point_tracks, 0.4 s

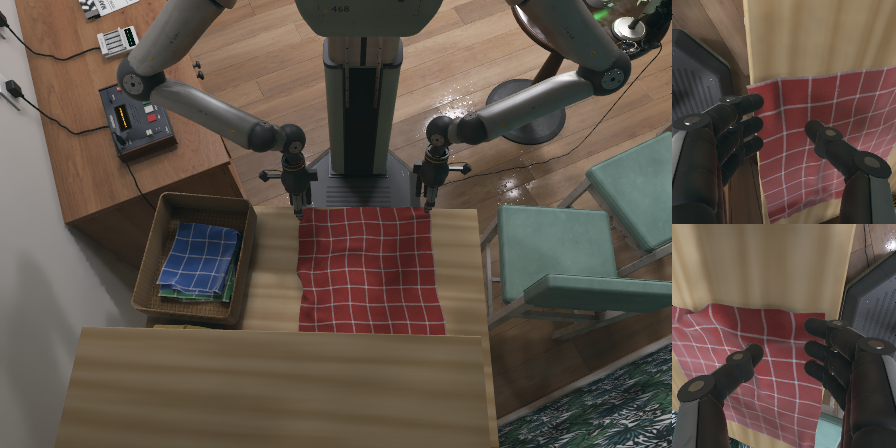R -100 -47 1297, 5 68 74, -3 -73 68, 38, tips 0 -28 145, 23 27 147, 0 27 147, -23 27 146. L 254 -67 1295, -1 66 75, -9 74 -66, 38, tips 0 29 145, 23 -27 147, 0 -27 147, -23 -27 146. Base. Camera 2008, -3 -38 -93
0: (294.4, 173.9, 1.209)
1: (299.1, 213.8, 1.278)
2: (299.5, 199.1, 1.317)
3: (0.000, -0.028, 0.145)
4: (0.023, 0.027, 0.147)
5: (0.000, 0.027, 0.147)
6: (-0.023, 0.027, 0.146)
10: (433.3, 166.4, 1.205)
11: (426.5, 206.4, 1.276)
12: (425.7, 191.6, 1.314)
13: (0.000, 0.029, 0.145)
14: (0.023, -0.027, 0.147)
15: (0.000, -0.027, 0.147)
16: (-0.023, -0.027, 0.146)
base: (0.000, 0.000, 0.000)

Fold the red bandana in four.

0: (294.9, 192.8, 1.169)
1: (299.1, 229.4, 1.250)
2: (299.8, 211.9, 1.284)
3: (0.000, -0.029, 0.145)
5: (0.000, 0.027, 0.146)
6: (-0.023, 0.026, 0.146)
10: (434.1, 185.4, 1.165)
11: (428.4, 222.2, 1.248)
12: (426.4, 204.7, 1.281)
15: (0.000, -0.028, 0.147)
16: (-0.023, -0.027, 0.147)
